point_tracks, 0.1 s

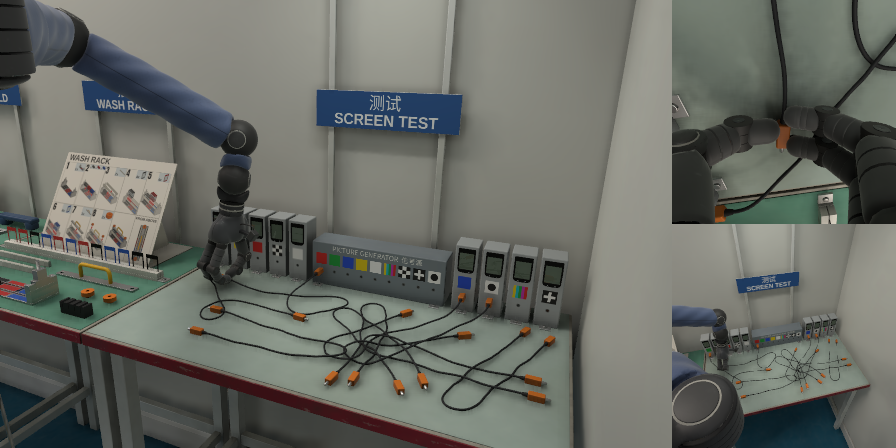R -282 140 1306, -15 94 31, -56 17 -81, 4, tips 0 -15 159, 15 9 159, -15 13 159. Base. Camera 543, 2 -95 -30
0: (228.0, 233.9, 1.269)
1: (227.3, 276.9, 1.316)
2: (220.3, 279.3, 1.296)
3: (0.000, -0.015, 0.159)
4: (0.015, 0.009, 0.159)
5: (-0.015, 0.013, 0.159)
base: (0.000, 0.000, 0.000)

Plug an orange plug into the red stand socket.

0: (227.9, 228.0, 1.262)
1: (228.5, 271.3, 1.309)
2: (221.6, 272.9, 1.296)
3: (0.000, 0.003, 0.146)
4: (0.015, -0.006, 0.151)
5: (-0.015, -0.001, 0.151)
